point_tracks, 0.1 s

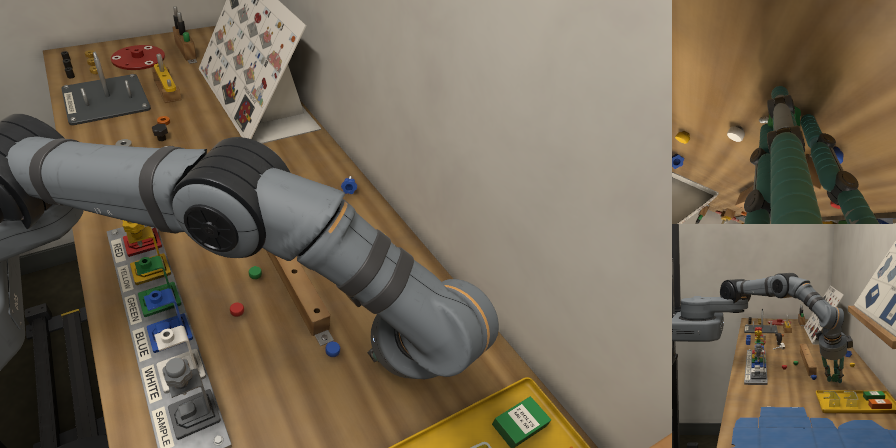R 80 183 755, -9 28 95, 8 96 -28, 32. Base. Camera 672, 4 -73 -69
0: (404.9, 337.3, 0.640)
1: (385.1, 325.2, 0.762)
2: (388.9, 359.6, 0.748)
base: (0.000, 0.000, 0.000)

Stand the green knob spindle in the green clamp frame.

0: (405.2, 334.5, 0.636)
1: (386.2, 334.0, 0.753)
2: (387.7, 347.4, 0.747)
